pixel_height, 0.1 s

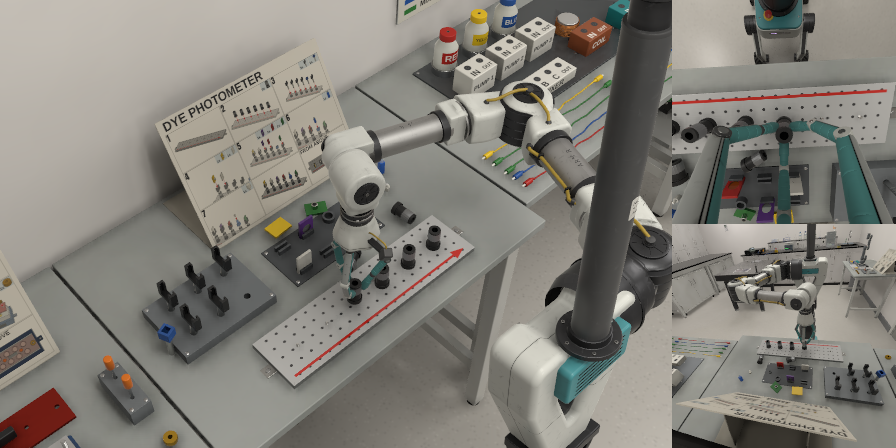R 32 1336 1031, 0 100 -1, -99 0 -15, 19, tips 0 -15 199, 14 8 199, -14 8 199. Base. Camera 1406, 0 75 67, 100 0 0

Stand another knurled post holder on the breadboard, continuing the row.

R355287064501493499485t500514496i484488493m515489493
